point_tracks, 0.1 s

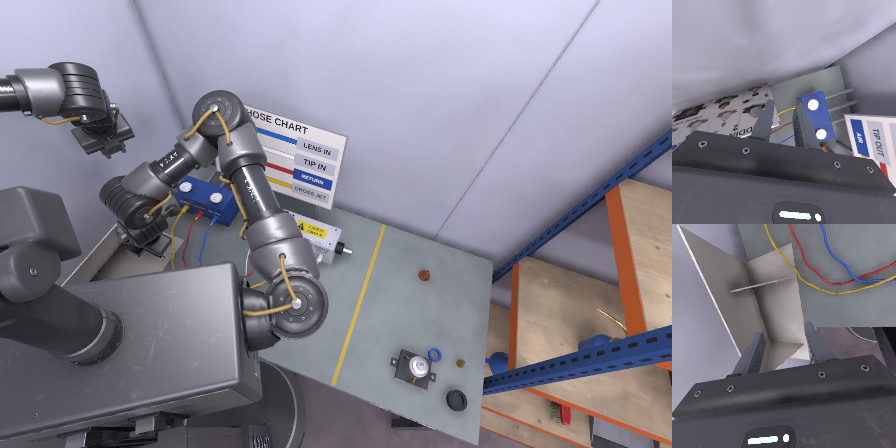R -504 58 853, -47 27 84, 81 52 28, 55. L -585 -194 851, -37 22 90, 75 -51 43, 27. Base. Camera 1063, 9 -54 -84
0: (143.5, 233.8, 0.753)
1: (131.0, 237.8, 0.843)
2: (158.3, 251.9, 0.864)
10: (100.6, 127.7, 0.743)
11: (122.5, 146.1, 0.861)
12: (104.1, 153.4, 0.841)
base: (0.000, 0.000, 0.000)

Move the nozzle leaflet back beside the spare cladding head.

0: (116.4, 231.9, 0.724)
1: (103.3, 236.6, 0.810)
2: (132.3, 251.8, 0.833)
10: (100.6, 127.7, 0.742)
11: (122.5, 146.1, 0.861)
12: (104.1, 153.3, 0.840)
